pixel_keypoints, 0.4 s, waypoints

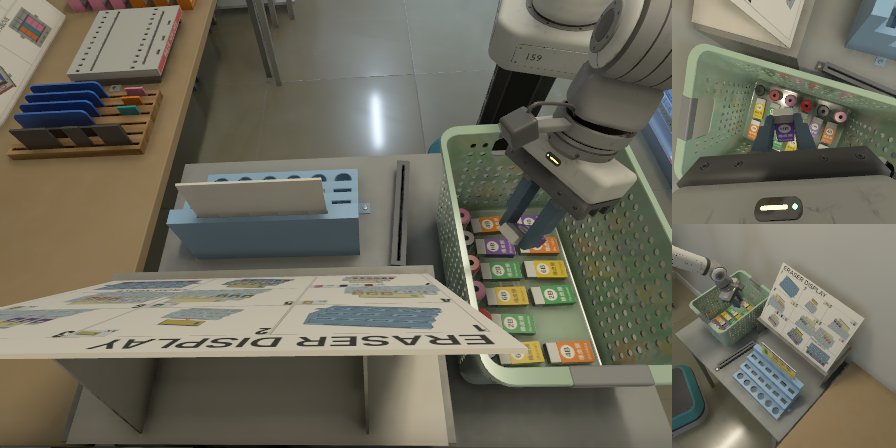R 222 6 466, -14 69 71, -37 -70 61, 26. Camera 1427, -7 -50 -86

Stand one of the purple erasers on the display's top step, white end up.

R688249510639418453624407418
